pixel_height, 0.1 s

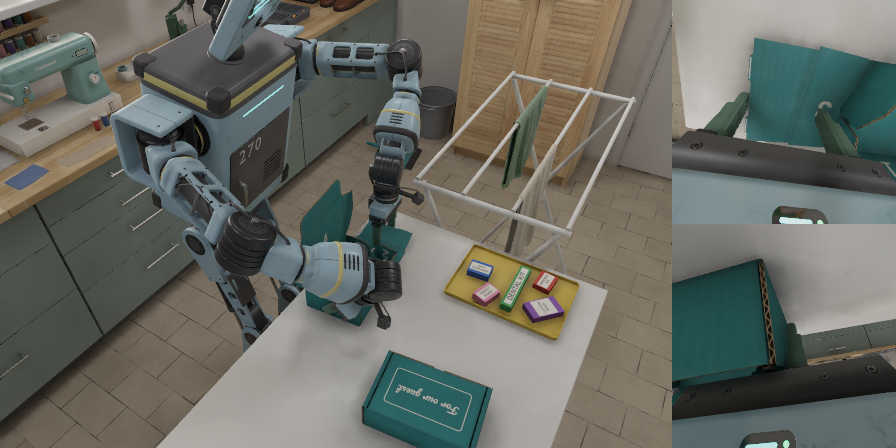R -48 970 817, -59 74 31, -47 -1 -88, 9. L 100 972 1079, -2 100 -3, -48 -4 -88, 86. Base. Camera 998, -2 66 76, 100 4 0

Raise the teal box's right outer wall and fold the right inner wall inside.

R330309013501500500491 L383230039499500501499 B500500500
